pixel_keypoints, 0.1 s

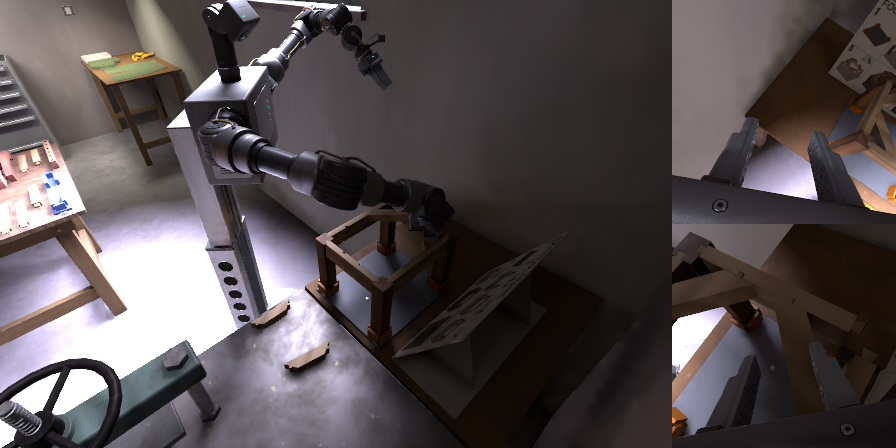R 283 13 1074, 11 17 98, 99 3 -12, 45. L 192 -538 1285, 65 73 22, -43 58 -69, 45. Base. Camera 1801, -4 -78 -63

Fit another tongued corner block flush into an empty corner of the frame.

R578491485560501488589504483 L529252500546294500551287500
